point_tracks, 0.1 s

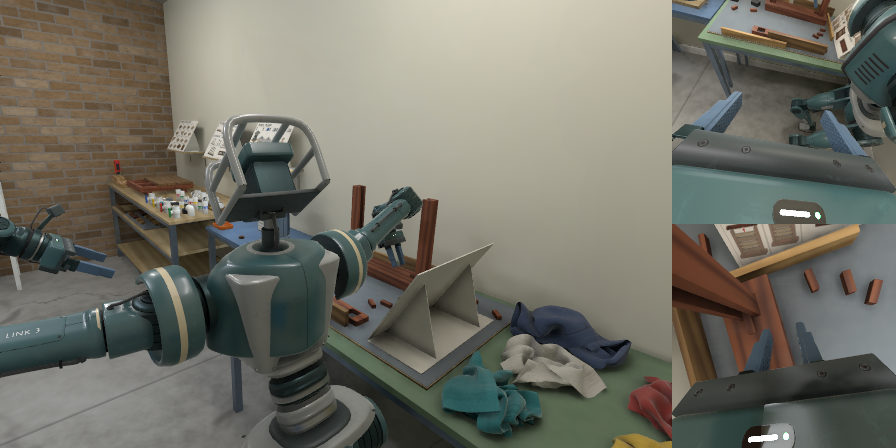R 242 151 1379, 28 95 -15, -79 14 -60, 34. L -558 97 852, 64 37 67, 64 23 -73, 110. Base. Camera 620, 3 -96 -26
0: (387.9, 232.5, 1.397)
1: (401.9, 260.5, 1.395)
2: (392.4, 263.3, 1.363)
10: (43.1, 247.2, 0.772)
11: (107.2, 272.5, 0.805)
12: (98.6, 255.5, 0.900)
base: (0.000, 0.000, 0.000)

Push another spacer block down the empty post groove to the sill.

0: (380.4, 235.7, 1.370)
1: (393.4, 265.2, 1.358)
2: (381.7, 267.3, 1.334)
10: (43.0, 247.2, 0.771)
11: (107.2, 272.4, 0.805)
12: (98.6, 255.4, 0.900)
